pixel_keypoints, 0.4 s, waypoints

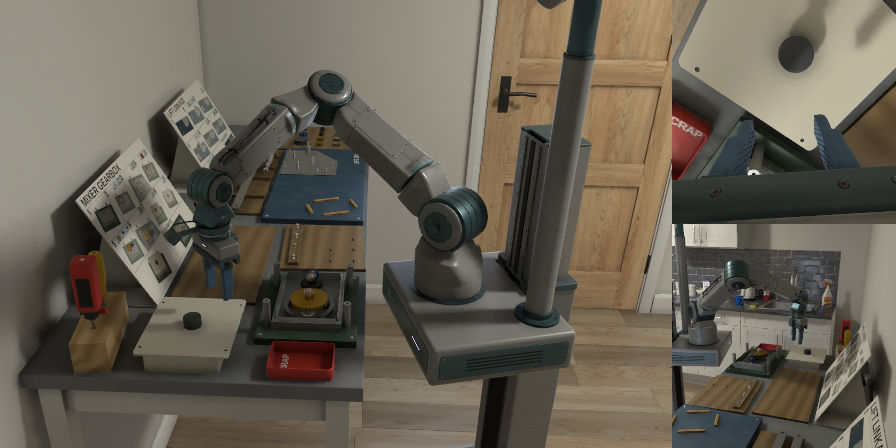R -242 132 1386, 0 90 43, -63 -33 70, 56. Base. Camera 842, 1 -90 -44

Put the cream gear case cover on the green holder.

R350525487365614489345591488 B500500500
